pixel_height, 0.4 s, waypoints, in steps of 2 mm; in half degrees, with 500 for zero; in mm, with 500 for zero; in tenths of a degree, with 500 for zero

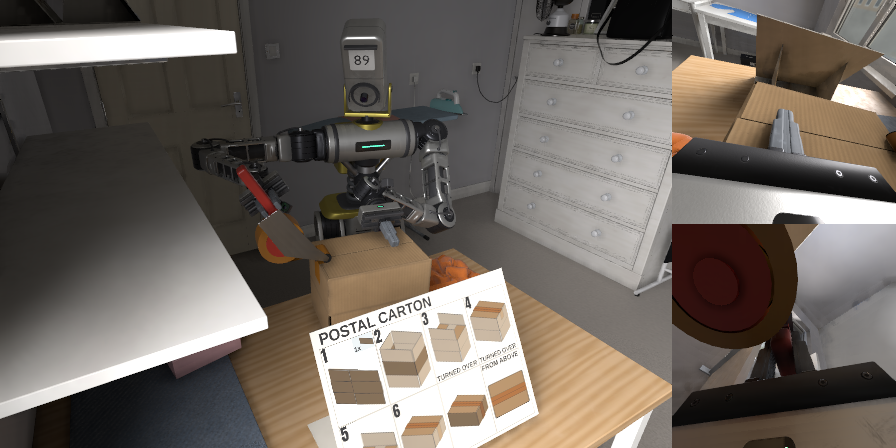R -151 385 867, 30 0 -95, 83 -50 26, 22. L 137 527 970, 29 32 -90, -95 -4 -31, 0. Base. Camera 1495, -1 44 90, 100 2 0

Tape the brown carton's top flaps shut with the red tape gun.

R298204554500500503478 L393240483501500500500 B500500500
